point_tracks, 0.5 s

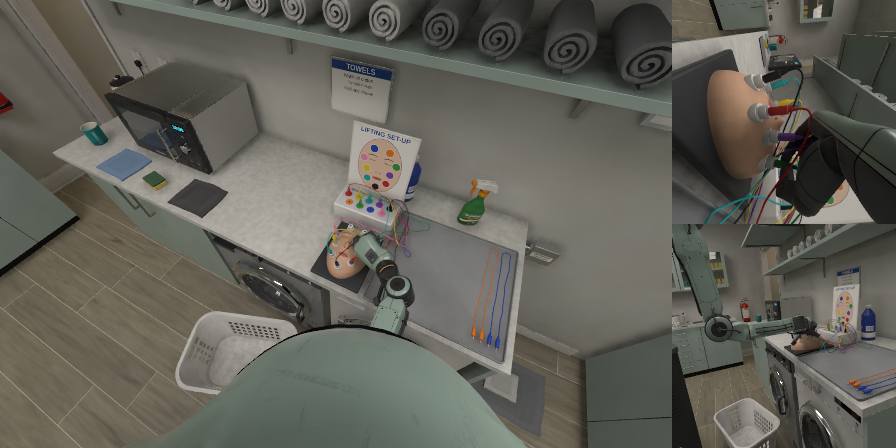R 122 67 975, 24 -25 94, -79 -61 4, 0, tips 18 46 128, 24 69 133, 8 54 76, -13 52 68. Base. Camera 912, 0 -61 -79
0: (364.6, 253.8, 0.862)
1: (371.7, 243.6, 0.974)
2: (367.2, 240.1, 0.975)
3: (0.018, 0.046, 0.128)
4: (0.024, 0.069, 0.133)
5: (0.008, 0.054, 0.076)
6: (-0.013, 0.052, 0.068)
base: (0.000, 0.000, 0.000)

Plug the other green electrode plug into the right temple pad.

0: (364.8, 253.7, 0.861)
1: (371.8, 243.9, 0.974)
2: (367.3, 240.5, 0.975)
3: (0.026, 0.069, 0.114)
4: (0.029, 0.043, 0.115)
base: (0.000, 0.000, 0.001)
